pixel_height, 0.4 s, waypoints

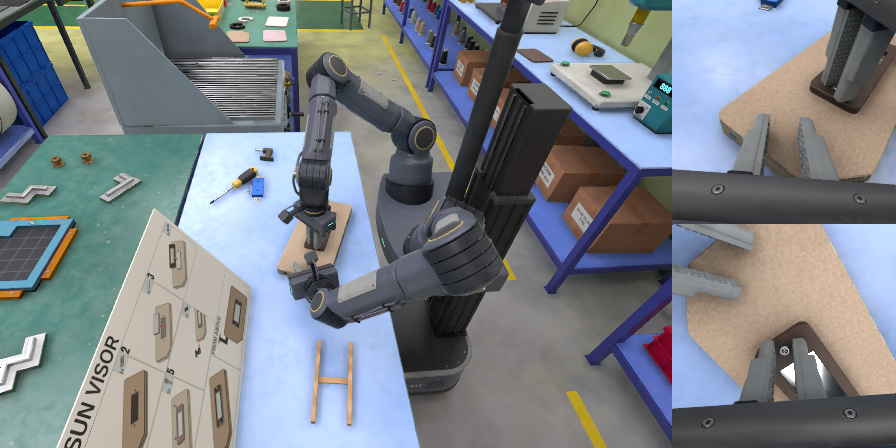R -31 742 692, 0 100 0, -72 0 70, 14. L -58 751 616, -33 42 85, 93 0 36, 24. Camera 787, 3 70 72, 100 -4 0

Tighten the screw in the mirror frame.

R313241045500500500486 L302265034499500499500
